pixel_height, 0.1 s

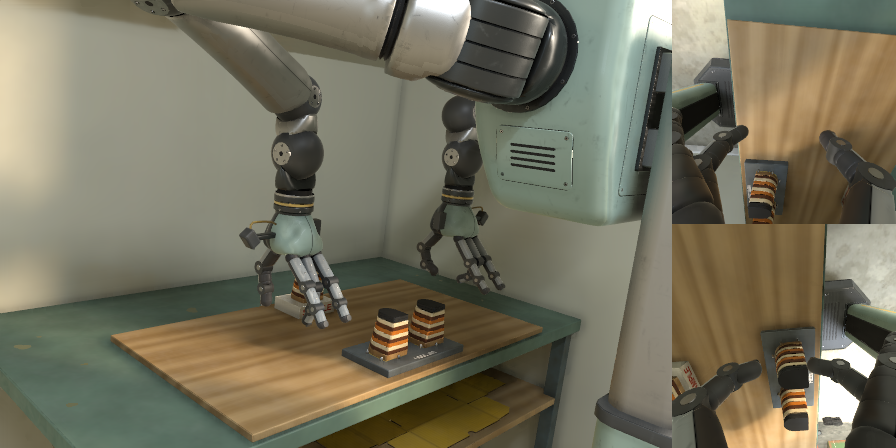R 244 304 1176, 0 100 -1, 70 0 -71, 45, tips 0 -32 131, 23 102 129, 0 31 131, -23 99 132. L -46 306 922, 1 100 1, -70 0 71, 79, tips 0 49 145, 23 -102 129, 0 -47 147, -23 -102 129. Base. Camera 444, 2 18 98, 100 -10 0

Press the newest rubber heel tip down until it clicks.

R461272139500500500505t500497501i500500500m500502501r500504496 L286304138500500500500t500499500i500500501m500500500r500500500 B500500500
